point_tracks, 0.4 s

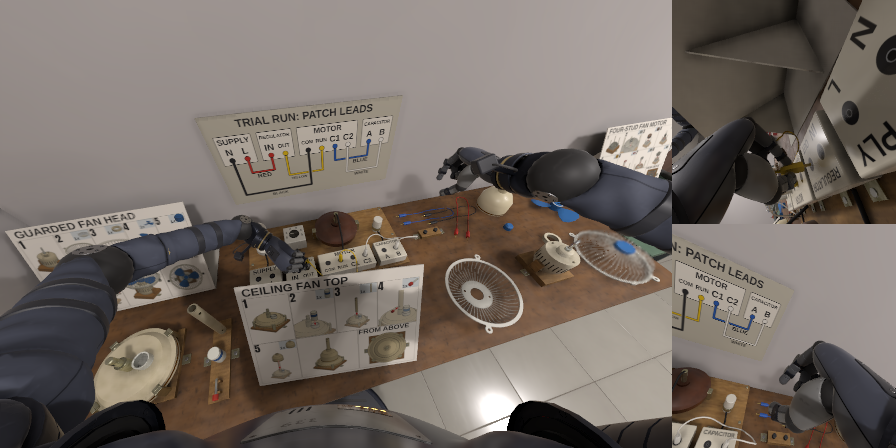R 251 -95 526, -26 36 89, 0 -93 38, 14, tips 15 26 125, 15 68 126, 7 43 74, -10 40 66, -21 39 60. L -97 125 720, 73 19 66, -41 -65 64, 1, tips 14 -35 124, 16 -56 126, 7 -45 63, -10 -43 56, -22 -42 51. Base. Head 0 50. Camera 714, 0 -64 -76
0: (486.2, 148.6, 0.418)
1: (443.2, 188.6, 0.519)
2: (440.6, 176.2, 0.532)
3: (0.015, 0.026, 0.125)
4: (0.015, 0.068, 0.126)
5: (0.007, 0.043, 0.074)
6: (-0.010, 0.040, 0.066)
7: (-0.021, 0.039, 0.060)
10: (270.5, 259.0, 0.641)
11: (303.7, 259.4, 0.727)
12: (305.9, 264.4, 0.713)
13: (0.014, -0.035, 0.124)
14: (0.016, -0.056, 0.126)
15: (0.007, -0.045, 0.063)
16: (-0.010, -0.043, 0.056)
17: (-0.022, -0.042, 0.051)
base: (0.000, 0.000, 0.000)
head: (0.001, 0.871)

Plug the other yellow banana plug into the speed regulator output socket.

0: (486.0, 148.5, 0.419)
1: (443.1, 188.5, 0.520)
2: (440.5, 176.1, 0.532)
7: (-0.021, 0.039, 0.059)
10: (270.6, 260.0, 0.650)
11: (303.4, 260.5, 0.735)
12: (305.5, 265.2, 0.723)
13: (0.021, -0.072, 0.105)
14: (0.024, -0.019, 0.104)
17: (-0.021, -0.042, 0.051)
head: (0.001, 0.870)
